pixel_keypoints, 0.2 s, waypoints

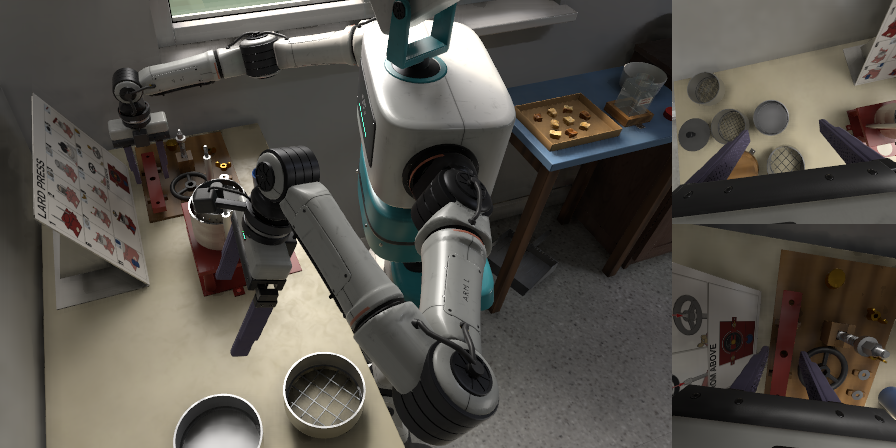R -464 -124 1419, -3 69 72, 94 -23 26, 57. L -151 123 824, -36 71 60, -29 -70 65, 128. Base. Camera 997, 4 -69 -72

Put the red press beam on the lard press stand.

R307375506302435506333426506 L419541500 B500500500
